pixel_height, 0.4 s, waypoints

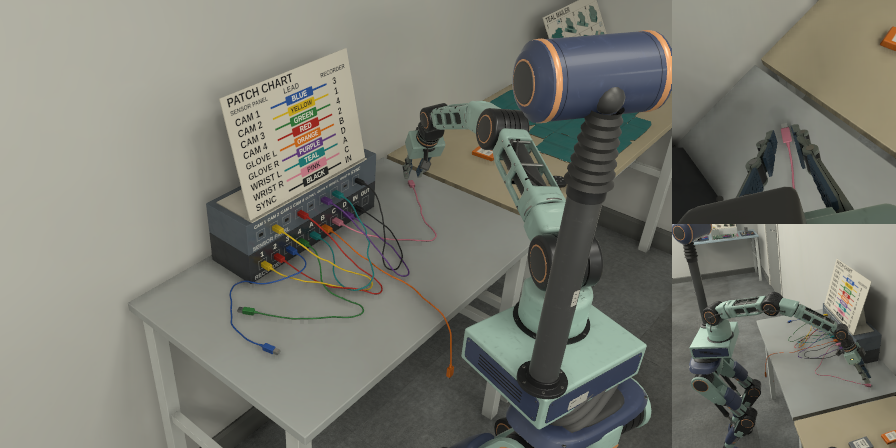R 236 1092 1872, -11 87 48, 98 0 22, 28. Base. Camera 1149, 0 57 82, 100 0 0

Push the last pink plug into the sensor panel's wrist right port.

R412180024501504500500 B500500500
